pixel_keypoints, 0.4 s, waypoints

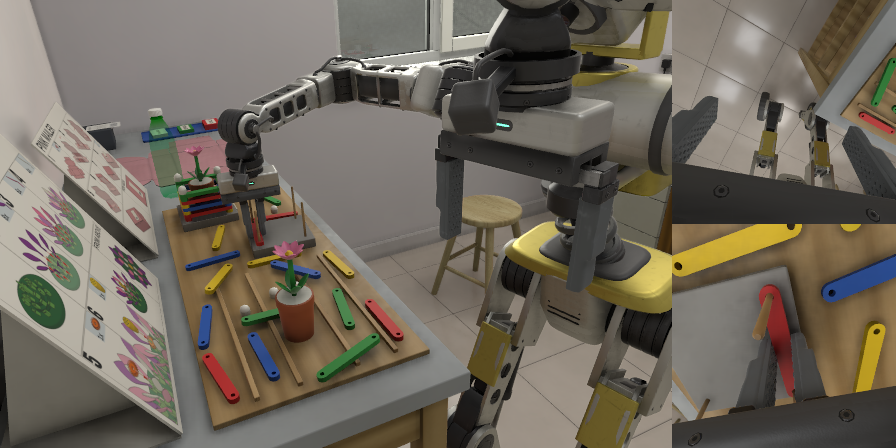R -160 11 983, 7 90 44, -95 19 -23, 14. L 142 18 406, 7 90 43, -62 -30 72, 110. Base. Camera 1355, -7 -90 -43

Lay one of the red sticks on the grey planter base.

R411423501431505502409511500 L684312498 B500500500
